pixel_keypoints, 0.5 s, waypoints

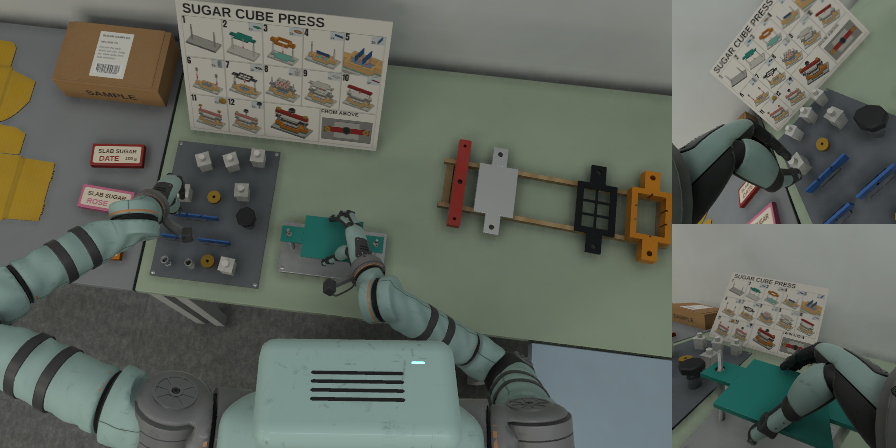R -9 27 1171, -56 -2 83, 22 -97 12, 76, tips 13 -9 104, 18 76 106, 3 83 106. L -305 -43 1179, 0 30 96, -12 95 -29, 6, tips 13 -26 104, 13 -53 105, 5 -36 62. Base. Camera 1234, 0 -29 -96

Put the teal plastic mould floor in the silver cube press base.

R530531530490555528499497526t500533503i499476497m501484499 L328433500343477499346455501t500500500i500500500m500500500 B500500500
